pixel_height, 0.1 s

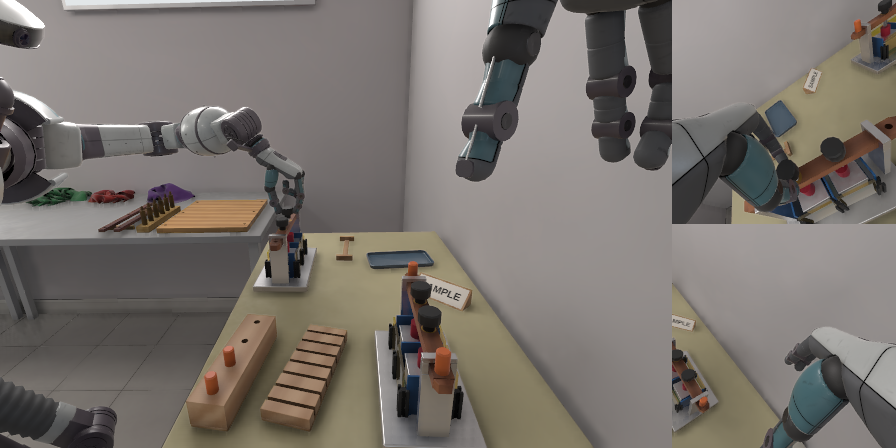R 153 32 246, 0 100 0, 93 0 37, 119, tips 21 -14 152, 30 130 154, 6 130 155. L -143 282 975, 0 100 1, -100 0 3, 15, tips 24 -33 153, 23 -81 155, 9 -56 78. Base. Camera 461, -1 32 95, 100 2 0

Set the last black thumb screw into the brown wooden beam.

R561145430500500500500t500500500i500500500m500500500 L287206179499543500485t500486497i502513497m500500500 B500500500
